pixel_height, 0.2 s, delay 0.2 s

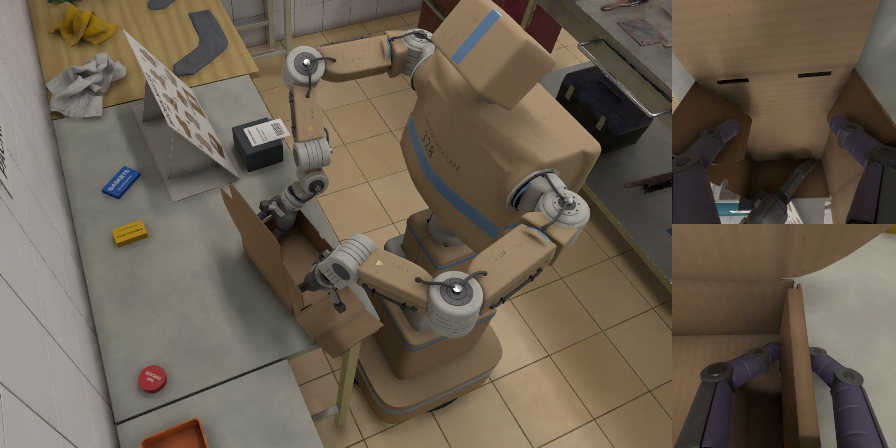R -157 1172 813, -62 71 -33, -51 -5 86, 4, tips 0 -9 144, 0 11 146. L -7 1140 678, -24 90 37, -84 0 -55, 88, tips 0 53 146, 0 -51 146. Base. Camera 1189, 4 80 60, 100 -5 0

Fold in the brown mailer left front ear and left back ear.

R253242013499499500496t500507497i500485493 L307278048496500497510t500502500i500496500 B500500500
